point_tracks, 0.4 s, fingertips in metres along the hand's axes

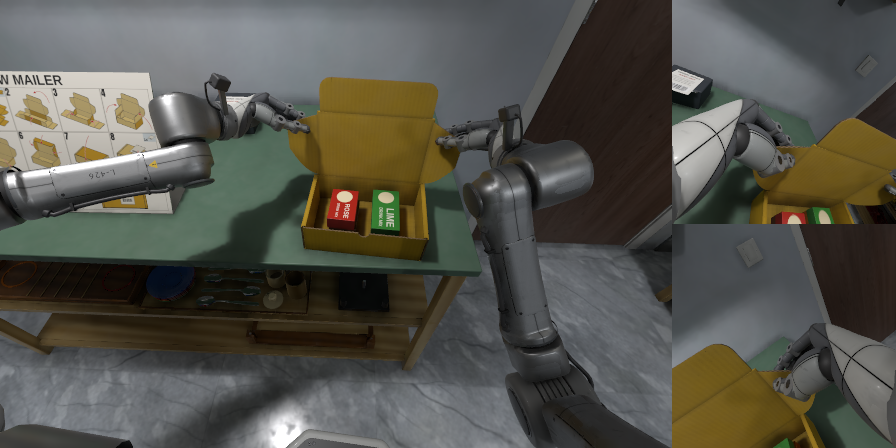R 214 -164 615, -65 -15 75, 69 -52 50, 3, tips 17 39 134, 25 60 135, 6 57 136, -11 61 131. L -67 -201 648, 90 25 37, 8 72 -69, 1, tips 17 -39 134, 25 -56 136, 6 -58 136, -12 -61 131. Base. Camera 561, 0 -65 -76
0: (512.0, 134.1, 0.526)
1: (442.6, 140.1, 0.610)
2: (448.9, 135.4, 0.621)
3 thumb: (0.017, 0.039, 0.134)
4 index: (0.025, 0.060, 0.135)
5 middle: (0.006, 0.057, 0.136)
6 ring: (-0.011, 0.061, 0.131)
10: (242.6, 101.1, 0.604)
11: (301.9, 126.8, 0.641)
12: (301.8, 121.5, 0.656)
13 thumb: (0.017, -0.039, 0.134)
14 index: (0.025, -0.056, 0.136)
15 middle: (0.006, -0.058, 0.136)
16 ring: (-0.012, -0.061, 0.131)
base: (0.000, 0.000, 0.000)

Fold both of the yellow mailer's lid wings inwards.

0: (505.1, 142.2, 0.512)
1: (439.5, 143.5, 0.604)
2: (446.2, 140.2, 0.613)
3 thumb: (0.018, 0.048, 0.131)
4 index: (0.024, 0.055, 0.134)
5 middle: (0.006, 0.054, 0.134)
6 ring: (-0.011, 0.059, 0.131)
10: (243.0, 115.4, 0.566)
11: (304.2, 132.5, 0.628)
12: (300.8, 127.8, 0.641)
13 thumb: (0.018, -0.052, 0.130)
14 index: (0.023, -0.047, 0.132)
15 middle: (0.006, -0.053, 0.133)
16 ring: (-0.012, -0.057, 0.131)
